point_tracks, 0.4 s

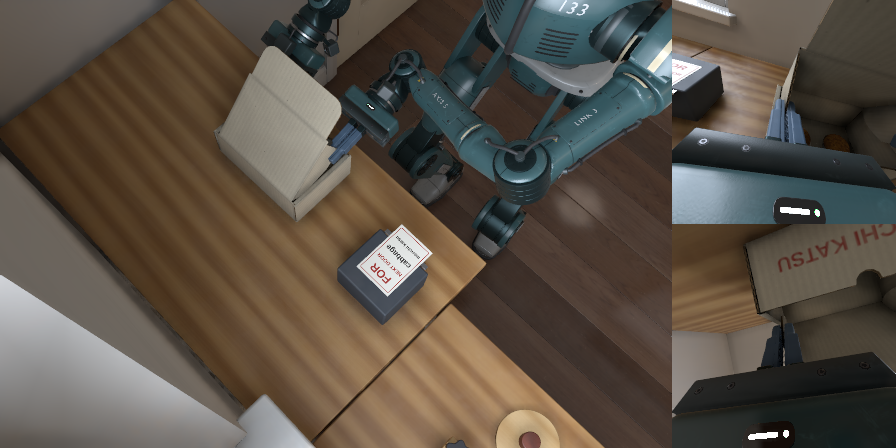R -135 -250 1307, -59 74 32, 68 67 -30, 4. L -7 -125 1255, -67 74 -6, -73 -65 22, 2. Base. Camera 1239, 0 -36 -93
0: (299.8, 37.7, 1.269)
1: (258.8, 86.3, 1.311)
2: (267.2, 94.3, 1.303)
10: (375.7, 105.3, 1.262)
11: (326.9, 149.9, 1.257)
12: (335.8, 157.5, 1.252)
base: (0.000, 0.000, 0.000)

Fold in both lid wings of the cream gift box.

0: (299.7, 38.3, 1.268)
1: (248.9, 77.1, 1.319)
2: (277.2, 104.3, 1.296)
10: (375.3, 104.7, 1.262)
11: (326.8, 149.5, 1.257)
12: (334.9, 156.4, 1.253)
